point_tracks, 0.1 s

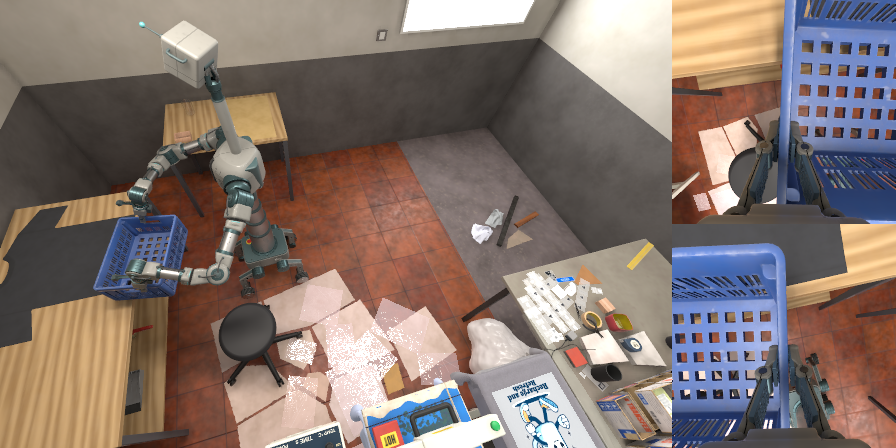R -1037 -26 1580, -38 53 76, -10 -84 54, 10. L -906 301 1387, -36 53 77, -10 -84 53, 10. Base. Camera 2041, 5 -55 -84
0: (139.8, 205.4, 1.489)
1: (141.8, 220.5, 1.572)
2: (143.2, 215.9, 1.588)
10: (139.5, 276.8, 1.295)
11: (144.2, 283.7, 1.395)
12: (142.6, 289.7, 1.379)
base: (0.000, 0.000, 0.000)

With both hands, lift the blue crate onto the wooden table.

0: (136.3, 212.5, 1.461)
1: (138.4, 226.6, 1.546)
2: (139.6, 223.4, 1.557)
10: (129.4, 287.0, 1.265)
11: (134.3, 293.8, 1.363)
12: (133.0, 298.0, 1.352)
